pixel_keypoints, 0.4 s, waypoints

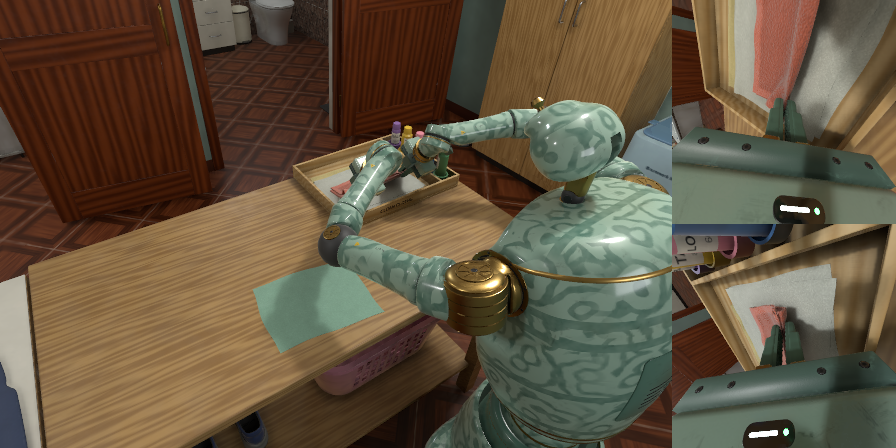R 215 -166 1345, -30 33 89, 44 88 -17, 7. L 56 -99 1263, -31 32 89, 44 88 -16, 5. Base. Camera 795, 0 -77 -64

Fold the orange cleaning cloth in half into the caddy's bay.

R585396500564415500570430499 L534425499520454499517448498
